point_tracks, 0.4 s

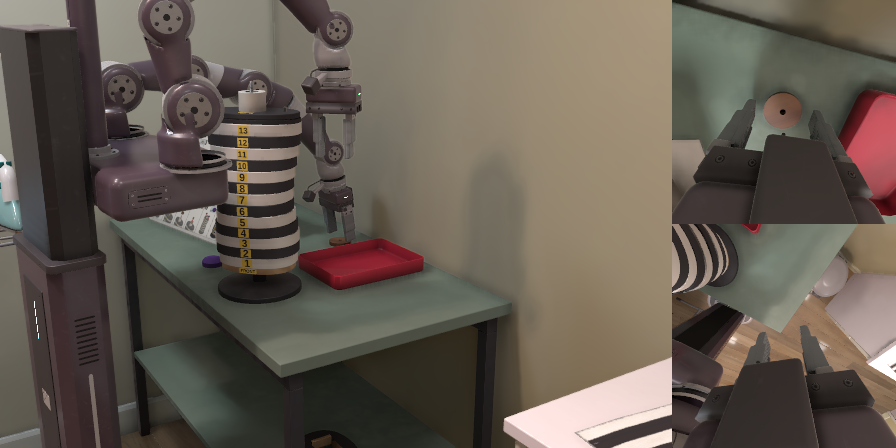R -3 -138 1484, 2 96 29, 96 7 -27, 45. L 13 20 2086, 15 92 36, 54 23 -81, 78. Base. Camera 1366, -1 -96 -28
0: (332.6, 85.6, 1.449)
1: (317.3, 149.1, 1.493)
2: (350.3, 150.5, 1.475)
10: (333.1, 188.3, 2.043)
11: (350.0, 235.2, 2.047)
12: (329.9, 226.3, 2.126)
base: (0.000, 0.000, 0.000)

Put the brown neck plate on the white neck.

0: (332.6, 85.8, 1.450)
1: (317.3, 149.2, 1.493)
2: (350.3, 150.6, 1.475)
10: (333.0, 194.8, 2.048)
11: (350.0, 241.5, 2.052)
12: (329.9, 232.5, 2.131)
